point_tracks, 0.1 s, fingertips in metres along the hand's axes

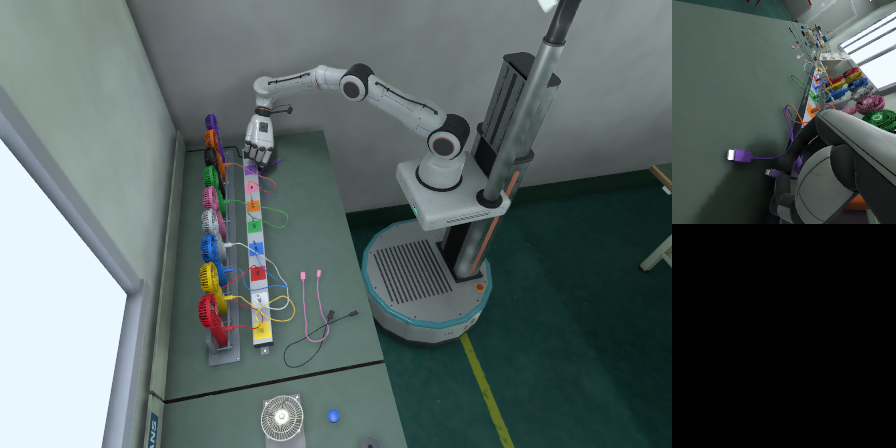R -318 -250 1663, -34 68 65, 19 73 -66, 0, tips 25 52 154, 26 80 157, 9 62 95, -14 59 84, -31 58 76. Base. Camera 1137, -1 -64 -77
0: (264.8, 138.8, 1.585)
1: (257.9, 160.9, 1.670)
2: (258.2, 164.0, 1.656)
3 thumb: (0.025, 0.052, 0.154)
4 index: (0.026, 0.080, 0.157)
5 middle: (0.009, 0.062, 0.095)
6 ring: (-0.014, 0.059, 0.084)
7 little: (-0.031, 0.058, 0.076)
base: (0.000, 0.000, 0.000)

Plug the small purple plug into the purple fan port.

0: (264.4, 138.9, 1.584)
1: (257.6, 161.1, 1.669)
2: (257.9, 164.1, 1.656)
3 thumb: (0.025, 0.055, 0.153)
4 index: (0.026, 0.077, 0.156)
5 middle: (0.009, 0.062, 0.096)
6 ring: (-0.014, 0.060, 0.084)
7 little: (-0.030, 0.058, 0.076)
